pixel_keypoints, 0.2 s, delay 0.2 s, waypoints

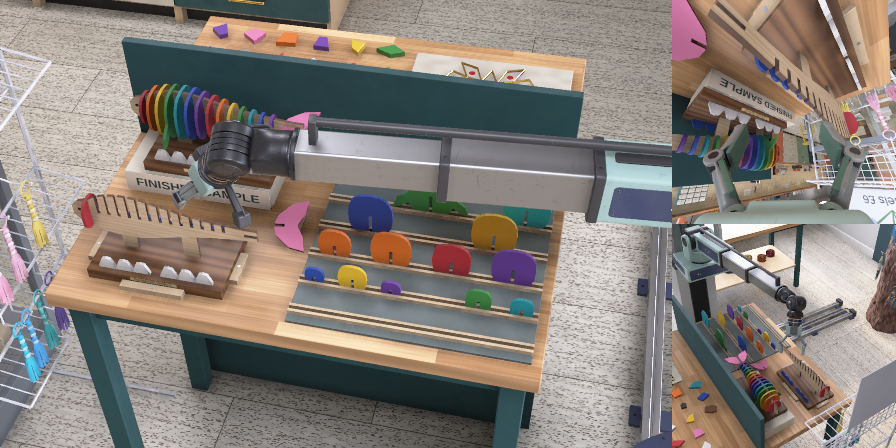R -235 -58 1814, -32 26 91, -81 43 -40, 86. Base. Camera 1384, -4 -71 -70

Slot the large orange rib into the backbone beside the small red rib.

R440440490463455488404474501 B500501500
